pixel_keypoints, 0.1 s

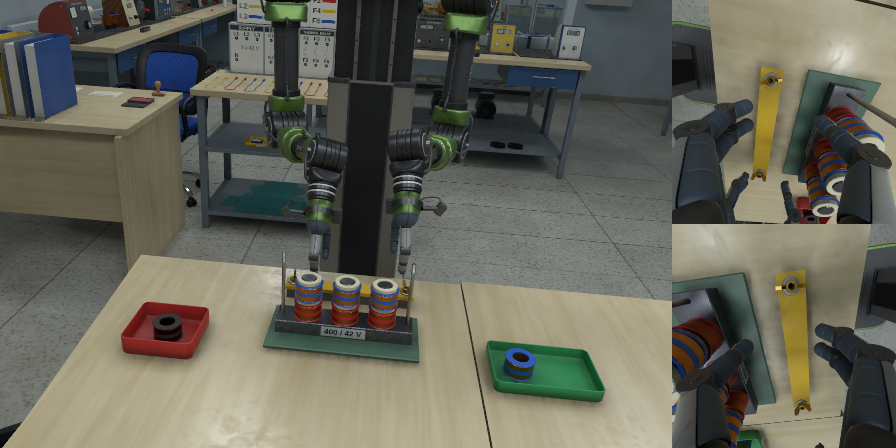R -41 83 1320, -5 90 44, 13 -43 89, 68, tips 0 -43 145, 12 42 147, -12 41 147. L 139 70 1284, -5 90 43, -1 43 -90, 68, tips 0 43 146, 12 -42 147, -12 -42 147. Base. Camera 1491, 5 -91 -42

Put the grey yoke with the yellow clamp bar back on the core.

R478494522473581520479550523t500500500i500501500m500500500 L558497533553585534554555531t500501500i500500500m500500500 B500500500
